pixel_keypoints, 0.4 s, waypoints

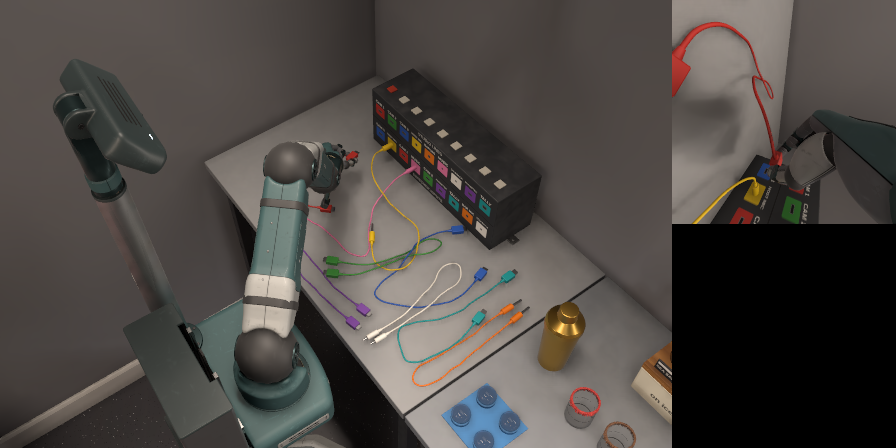R 36 -178 1925, 68 -6 73, -60 -61 51, 7, tips 15 31 124, 16 61 125, 7 45 63. Base. Camera 1497, -6 -62 -78

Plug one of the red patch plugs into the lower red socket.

R514405520548413517544406515t501516495i502484494m500500500 B500500501
